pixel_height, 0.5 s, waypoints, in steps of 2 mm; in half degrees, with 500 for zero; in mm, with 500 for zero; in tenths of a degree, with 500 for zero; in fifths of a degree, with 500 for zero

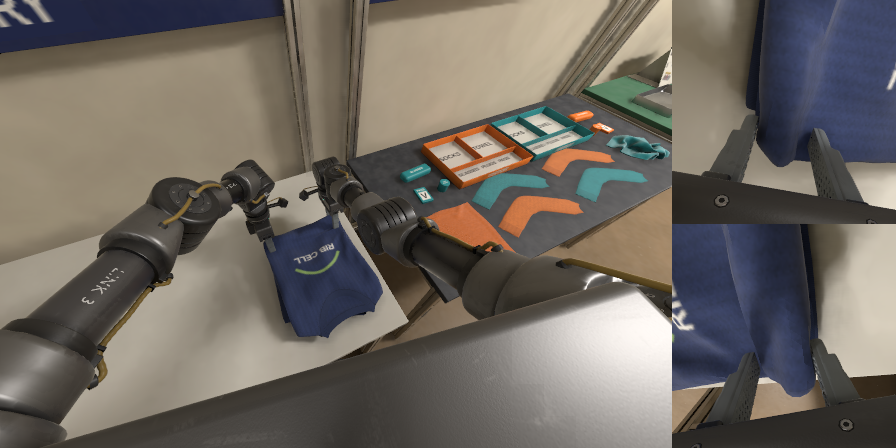R -13 708 524, 7 98 -17, -40 18 90, 46. L -224 707 427, 7 99 -15, 41 -17 -90, 46. Base. Head -14 54. Camera 1604, 0 81 58, 100 0 0

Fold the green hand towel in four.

R329214449514500506500 L267236450513500506500 B500500500 E500500
